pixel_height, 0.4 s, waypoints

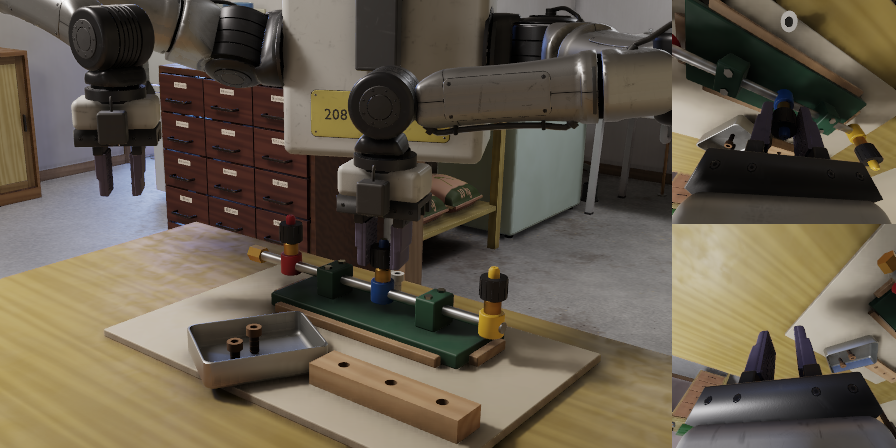R -258 261 1019, 0 100 0, 100 0 8, 26. L 54 322 937, 0 100 0, 92 0 -39, 28. Base. Camera 417, 0 29 96, 100 0 0

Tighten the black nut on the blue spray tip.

R121182156 L383252094500604500472 B500500500
